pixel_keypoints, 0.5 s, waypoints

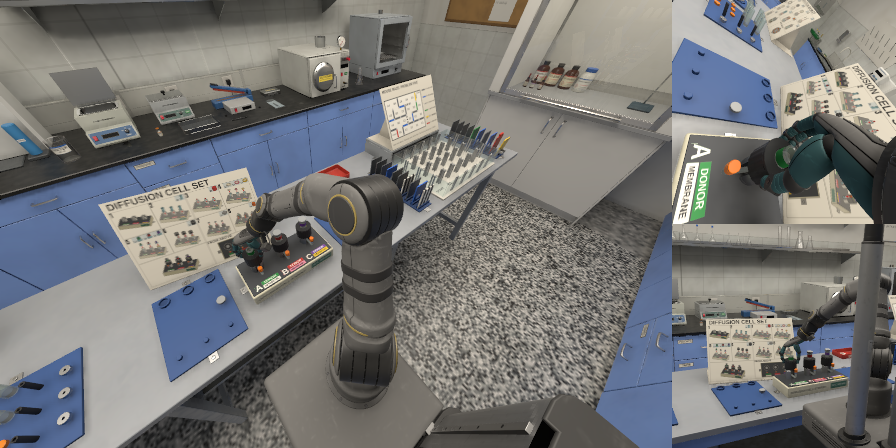R -264 93 693, 1 68 73, -100 -3 5, 47, tips 11 9 104, 18 68 106, 3 68 105. Base. Camera 698, 0 -68 -73

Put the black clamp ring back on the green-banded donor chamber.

R402505502419551485410537516t504523496i499488499m500495499 B500500500
